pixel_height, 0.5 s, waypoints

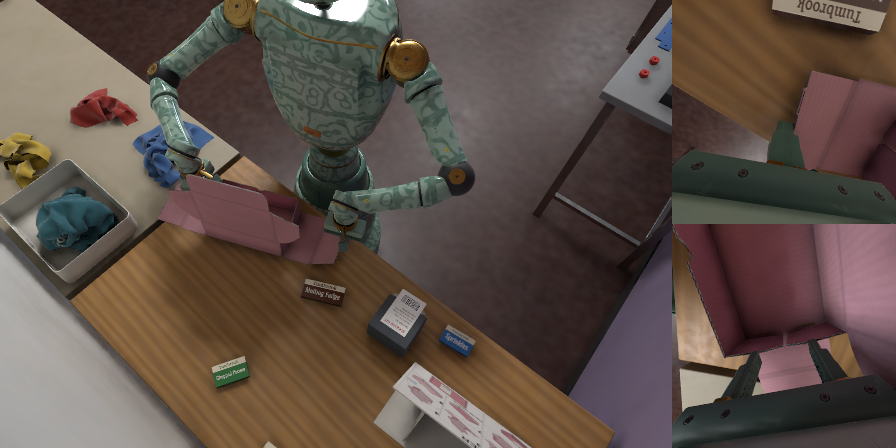R -392 1245 819, 10 99 -3, -30 0 -95, 66. L 22 1295 687, 0 100 -1, -95 0 30, 0. Base. Camera 1334, 0 86 50, 100 0 0

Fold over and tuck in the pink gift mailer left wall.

R208198079500500501499 L335233082500500500500 B500500500
